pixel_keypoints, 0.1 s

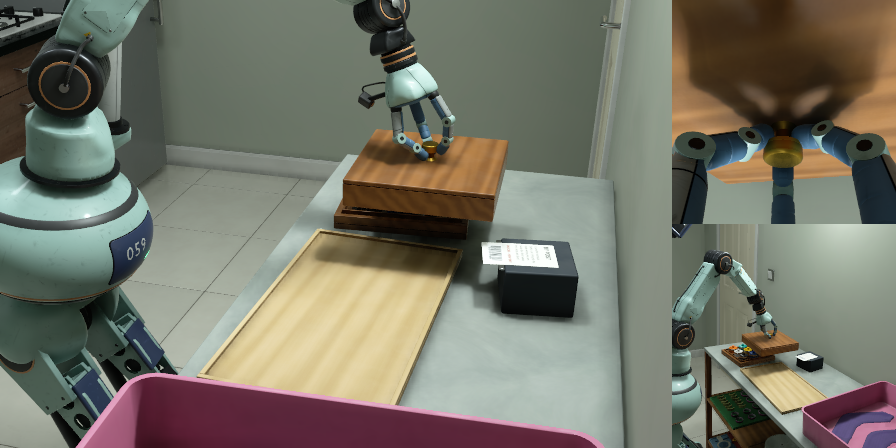R 164 -128 1459, 35 91 21, 82 -41 39, 18, tips 0 -18 144, 14 8 144, -16 8 144. Base. Camera 1484, 0 -91 -42

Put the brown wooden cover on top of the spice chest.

R563278528582377530591370526t500520488i476490483m523481482
